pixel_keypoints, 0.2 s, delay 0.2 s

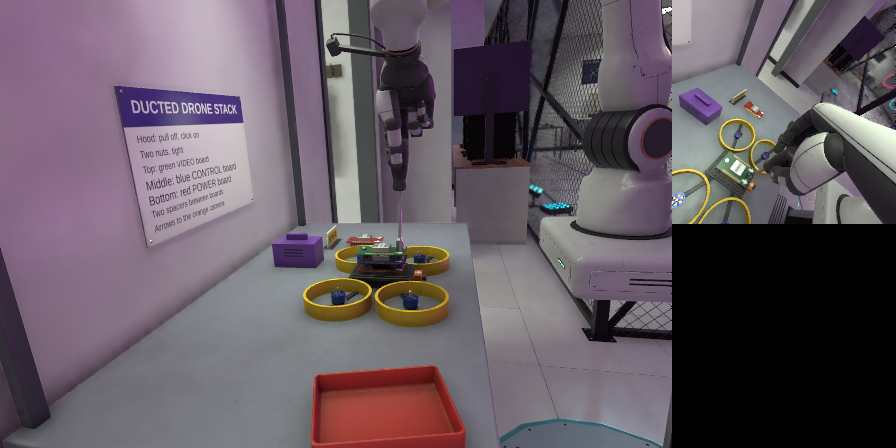R 125 -136 805, 9 97 23, 19 -24 95, 23, tips 21 43 176, 34 86 178, 9 88 178, -14 59 81, -31 59 73. Base. Camera 1215, -8 -97 -25

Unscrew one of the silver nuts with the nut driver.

R558307498565398511555397488t501515496i498490497m500493497r500502498l500501499 B500500500
